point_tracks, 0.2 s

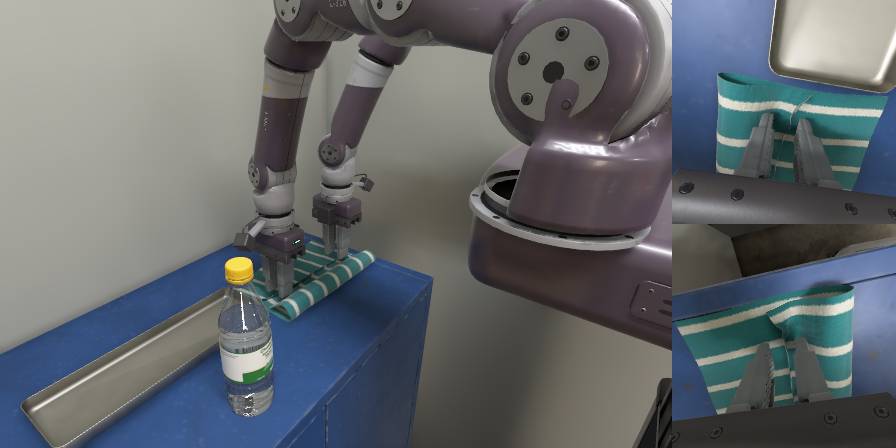R 0 56 886, -1 91 42, 80 26 -54, 24. L -107 116 758, -1 91 42, -80 -26 54, 24. Base. Camera 456, 2 -91 -42
0: (335.9, 197.3, 0.836)
1: (327.2, 245.7, 0.898)
2: (343.3, 251.6, 0.875)
10: (274.6, 226.8, 0.708)
11: (269.6, 281.1, 0.770)
12: (286.5, 289.1, 0.746)
base: (0.000, 0.000, 0.000)

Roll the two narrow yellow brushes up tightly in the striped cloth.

0: (340.5, 194.9, 0.825)
1: (326.3, 241.9, 0.892)
2: (345.9, 250.5, 0.865)
10: (279.0, 221.8, 0.693)
11: (268.7, 273.9, 0.762)
12: (290.7, 285.7, 0.734)
